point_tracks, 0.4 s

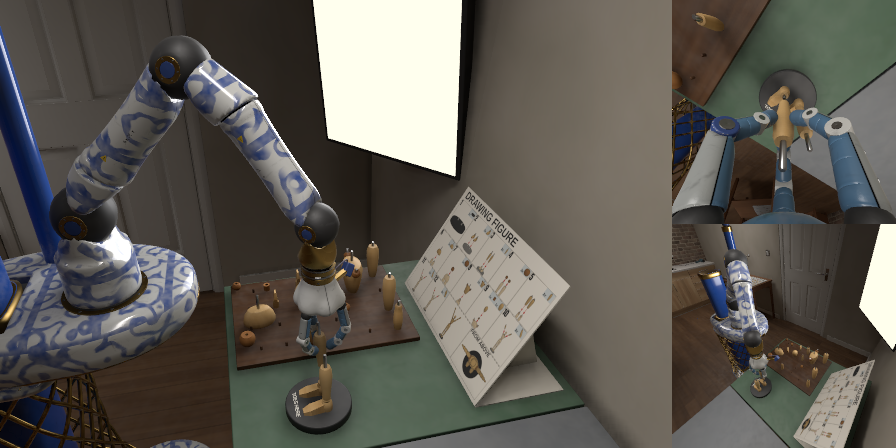R -28 221 1001, 1 87 49, 42 44 -80, 19, tips 0 -17 146, 14 8 146, -18 10 146. Base. Camera 828, -2 -87 -49
0: (318.0, 288.9, 0.943)
1: (315.9, 334.6, 1.017)
2: (324.1, 347.5, 0.986)
3: (0.000, -0.017, 0.146)
4: (0.014, 0.008, 0.146)
5: (-0.018, 0.010, 0.146)
base: (0.000, 0.000, 0.000)

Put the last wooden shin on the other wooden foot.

0: (320.4, 291.4, 0.949)
1: (318.2, 340.5, 1.014)
2: (323.3, 348.4, 0.995)
3: (0.000, -0.008, 0.142)
4: (0.002, 0.002, 0.140)
5: (-0.004, 0.003, 0.139)
